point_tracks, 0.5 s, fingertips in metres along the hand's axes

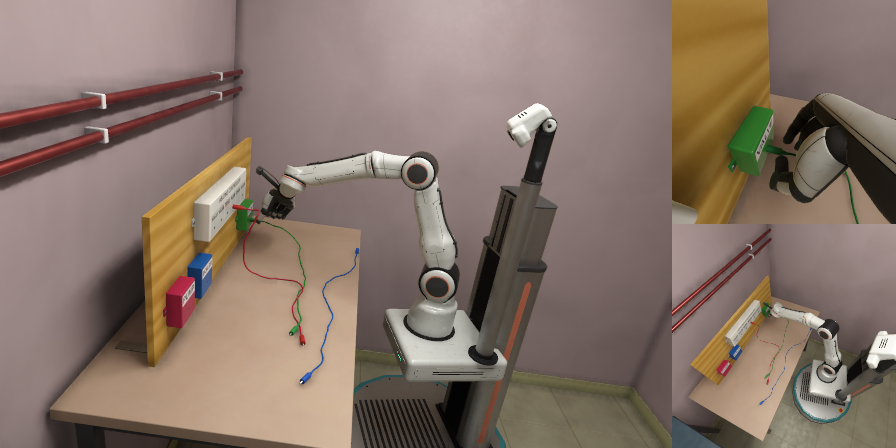R -292 -16 1727, -60 73 33, 11 -33 94, 13, tips 24 43 154, 25 91 156, 9 62 105, -14 57 94, -31 56 84. Base. Camera 757, 12 -92 -37
0: (275.0, 194.6, 1.687)
1: (256.1, 220.1, 1.711)
2: (258.4, 217.3, 1.742)
3 thumb: (0.024, 0.043, 0.154)
4 index: (0.025, 0.091, 0.156)
5 middle: (0.009, 0.062, 0.105)
6 ring: (-0.014, 0.057, 0.094)
7 little: (-0.031, 0.056, 0.084)
base: (0.000, 0.000, 0.000)

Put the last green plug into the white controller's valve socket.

0: (287.2, 194.5, 1.629)
1: (269.3, 223.8, 1.622)
2: (269.1, 222.1, 1.654)
3 thumb: (0.024, 0.042, 0.154)
4 index: (0.024, 0.091, 0.156)
7 little: (-0.030, 0.055, 0.085)
